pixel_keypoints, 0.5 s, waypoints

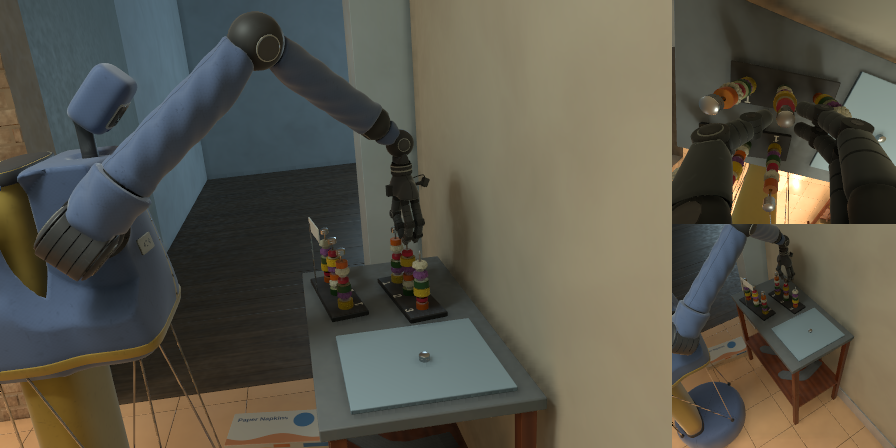R 201 29 1590, 10 95 30, 35 25 -90, 29, tips 0 -27 177, 15 25 178, -15 25 178. Base. Camera 736, -9 -95 -31

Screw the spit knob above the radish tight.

R566454499563514489574514509t500507500i500492500m500494500 B500500500
